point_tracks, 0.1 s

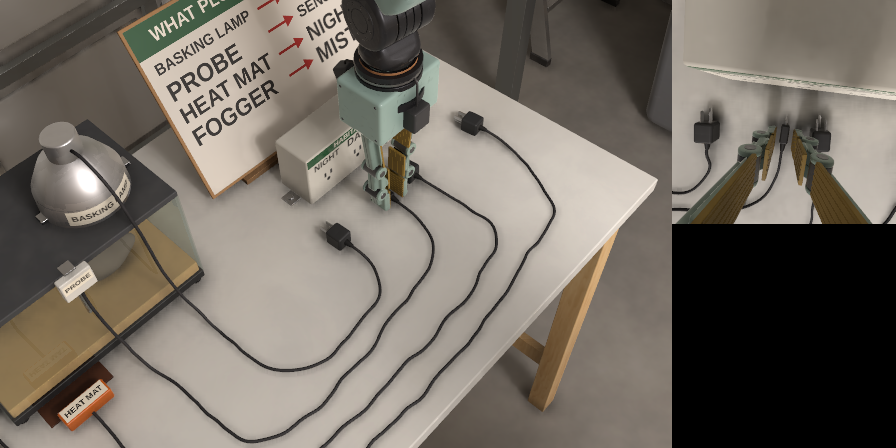R 82 -56 1199, 6 61 79, 70 -58 40, 26. Camera 943, -6 -61 -79
0: (387.8, 132.3, 1.104)
1: (377.9, 195.3, 1.190)
2: (398.0, 178.4, 1.208)

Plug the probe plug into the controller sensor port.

0: (387.7, 132.1, 1.104)
1: (383.6, 190.4, 1.195)
2: (392.3, 183.0, 1.203)
